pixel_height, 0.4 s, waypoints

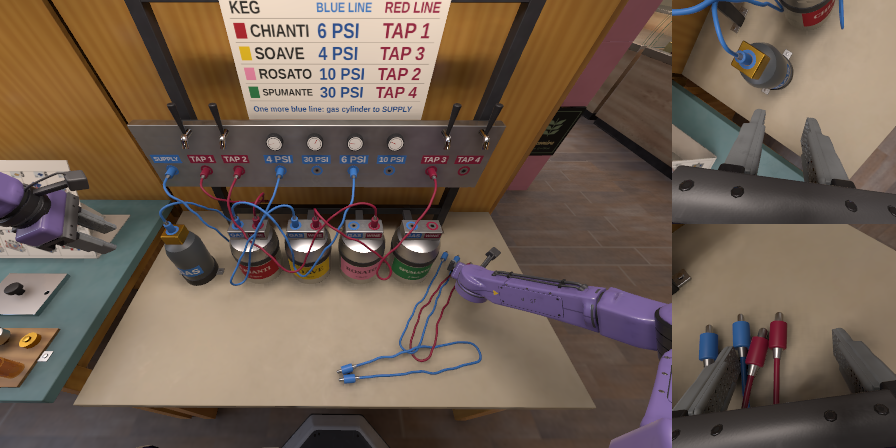R 425 715 436, 40 71 58, 83 0 -56, 94. L -472 408 330, 15 94 31, 36 24 -90, 38. Base. Head 1 48. Camera 738, 0 74 67, 100 0 0

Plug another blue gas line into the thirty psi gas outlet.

R466265056503490499439 L104237329 B500500500
